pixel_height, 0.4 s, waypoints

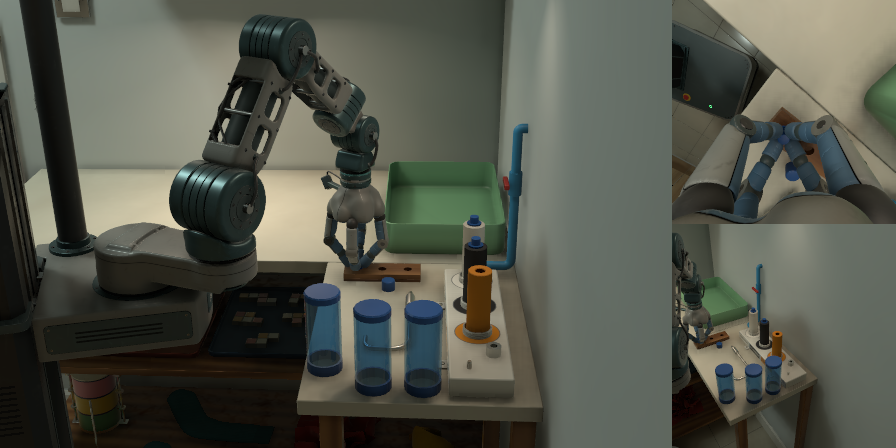R 19 776 1608, -1 100 0, 98 1 -18, 11, tips 0 -15 156, 15 0 156, 0 15 156, -15 0 156. Base. Camera 812, -1 40 92, 100 3 0

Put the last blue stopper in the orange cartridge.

R359224115500495500489t500506497i489500494m500490495r511500494 B500500500
